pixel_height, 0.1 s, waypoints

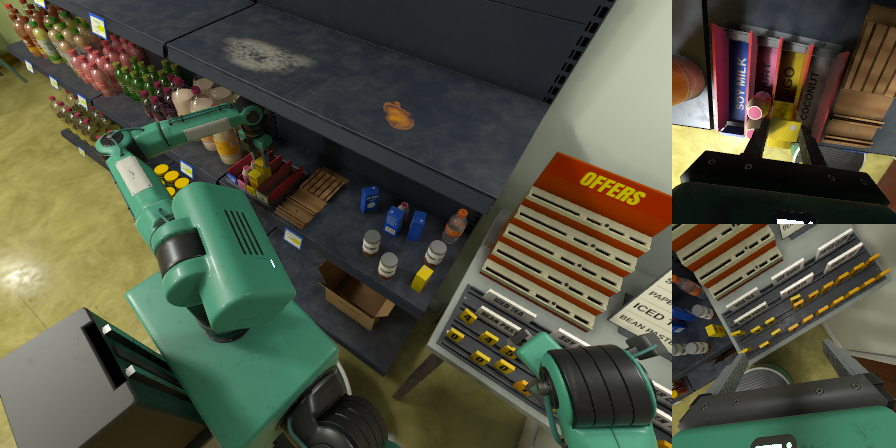R 339 544 109, 35 91 22, 54 0 -84, 110. L -256 798 863, 1 100 -1, 81 -1 -59, 42. Base. Camera 916, 1 81 59, 100 -2 0

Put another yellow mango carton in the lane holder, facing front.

R545374372499500501500 L260165098500501500495 B500500500
